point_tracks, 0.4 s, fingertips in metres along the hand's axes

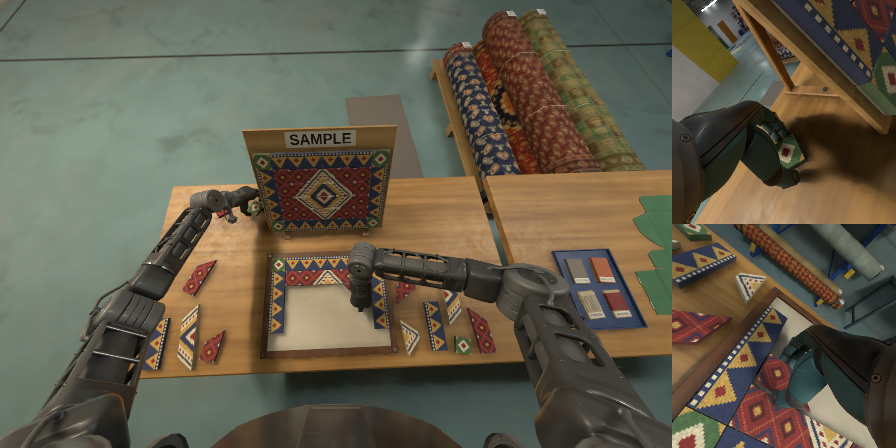R 87 230 766, -1 17 99, 4 98 -17, 45, tips 15 17 124, 24 76 125, 6 77 125, -10 43 56. L -323 -68 897, 0 37 93, -56 77 -31, 55, tips 15 -11 124, 24 -81 125, 7 -82 126, -10 -40 66. Base. Head 0 69. Camera 1629, 0 -36 -93
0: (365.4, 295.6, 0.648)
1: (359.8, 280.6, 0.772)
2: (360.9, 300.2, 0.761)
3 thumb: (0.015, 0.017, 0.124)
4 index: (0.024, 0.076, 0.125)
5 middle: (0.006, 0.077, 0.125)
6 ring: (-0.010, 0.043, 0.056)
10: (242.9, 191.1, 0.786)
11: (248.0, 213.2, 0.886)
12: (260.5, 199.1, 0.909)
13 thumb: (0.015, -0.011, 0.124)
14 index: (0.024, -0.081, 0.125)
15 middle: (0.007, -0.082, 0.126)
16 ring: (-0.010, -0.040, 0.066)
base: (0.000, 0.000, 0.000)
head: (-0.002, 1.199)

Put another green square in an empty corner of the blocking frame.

0: (365.6, 294.8, 0.650)
1: (360.1, 282.2, 0.773)
2: (361.0, 297.2, 0.764)
3 thumb: (0.015, 0.027, 0.123)
4 index: (0.023, 0.070, 0.124)
5 middle: (0.006, 0.071, 0.124)
10: (242.9, 191.0, 0.785)
11: (248.1, 212.9, 0.886)
12: (260.3, 199.3, 0.908)
13 thumb: (0.015, -0.014, 0.124)
14 index: (0.024, -0.079, 0.125)
15 middle: (0.007, -0.080, 0.126)
16 ring: (-0.010, -0.040, 0.065)
